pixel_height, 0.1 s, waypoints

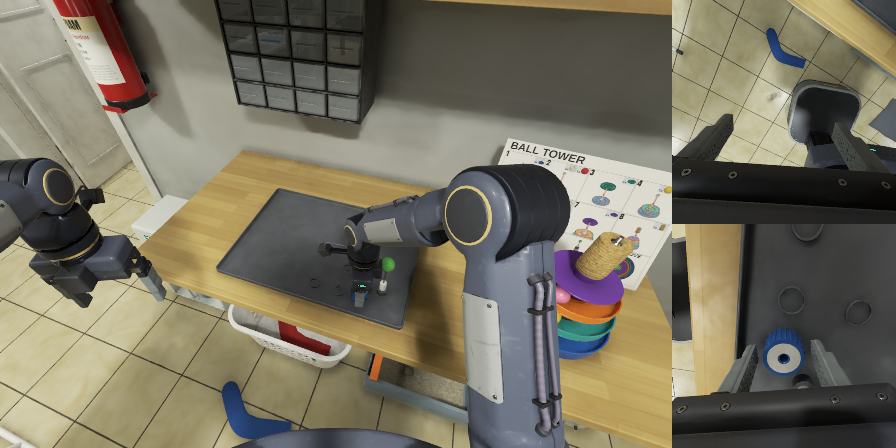R 60 659 421, 0 100 0, 7 0 100, 58. L -355 441 272, 0 100 0, 100 0 10, 110. Base. Head 0 45. Camera 691, 0 71 71, 100 0 0

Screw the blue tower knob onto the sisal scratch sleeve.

R358290031501501500462 L121295250500502500500 B500500500 E504500
